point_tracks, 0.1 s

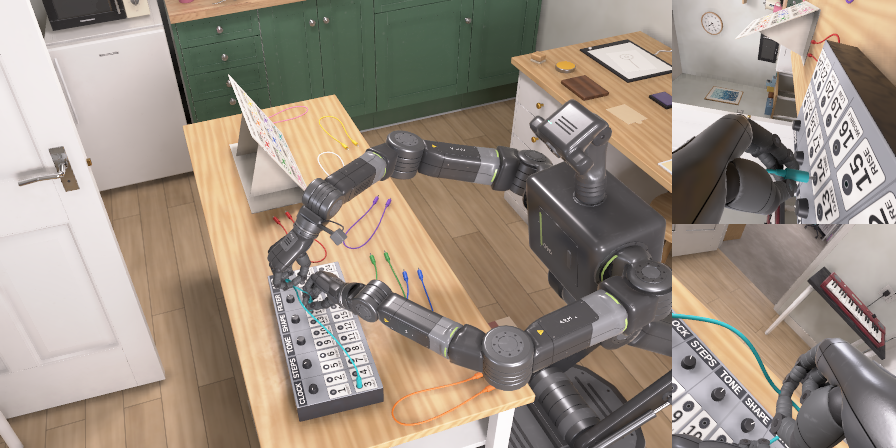R -99 142 1466, 7 78 63, -88 35 -33, 0, tips 18 41 105, 20 49 106, 7 45 63, -10 43 56, -22 42 51. L -63 189 1559, -65 55 53, 26 81 -53, 0, tips 13 -40 124, 25 -57 126, 6 -49 124, -11 -43 56, -22 -42 51. Base. Camera 1213, -6 -77 -63
0: (285.1, 245.7, 1.391)
1: (295.1, 284.2, 1.470)
2: (287.1, 287.5, 1.463)
3: (0.018, 0.041, 0.105)
4: (0.020, 0.049, 0.106)
5: (0.007, 0.045, 0.063)
6: (-0.010, 0.043, 0.056)
7: (-0.022, 0.042, 0.051)
10: (341.4, 276.8, 1.496)
11: (309.5, 305.7, 1.554)
12: (307.6, 298.4, 1.565)
13: (0.013, -0.040, 0.124)
14: (0.025, -0.057, 0.126)
15: (0.006, -0.049, 0.124)
16: (-0.011, -0.043, 0.056)
17: (-0.022, -0.042, 0.051)
base: (0.000, 0.000, 0.000)

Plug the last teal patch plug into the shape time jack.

0: (284.9, 245.7, 1.391)
1: (295.0, 284.1, 1.470)
2: (287.0, 287.5, 1.463)
3: (0.021, 0.061, 0.091)
4: (0.024, 0.032, 0.093)
6: (-0.011, 0.043, 0.056)
7: (-0.021, 0.041, 0.051)
10: (341.0, 277.7, 1.498)
11: (309.6, 307.0, 1.556)
12: (307.6, 299.7, 1.567)
13: (0.016, -0.054, 0.119)
14: (0.023, -0.046, 0.122)
15: (0.005, -0.045, 0.122)
16: (-0.010, -0.043, 0.056)
17: (-0.022, -0.042, 0.050)
